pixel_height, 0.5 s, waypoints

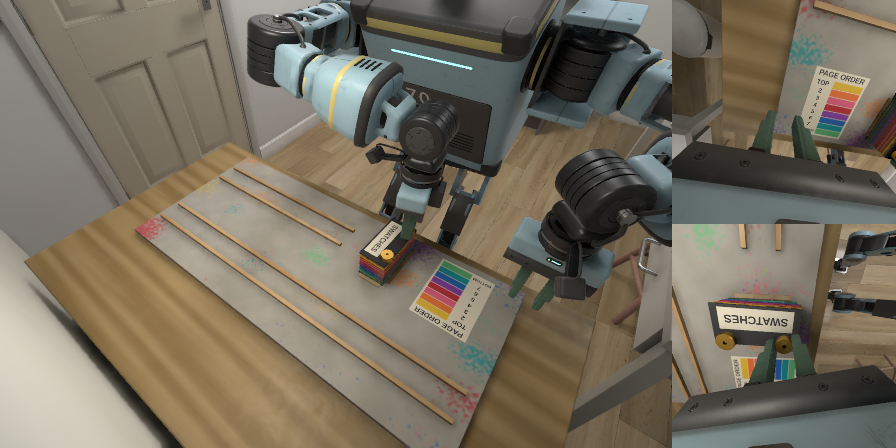R 131 474 449, -1 100 1, 36 -1 93, 23. L 286 458 289, -1 100 0, -79 -1 61, 24. Base. Camera 561, -1 72 70, 100 2 0

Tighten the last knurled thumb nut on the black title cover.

R408227087498630499494 L526294103 B500500500
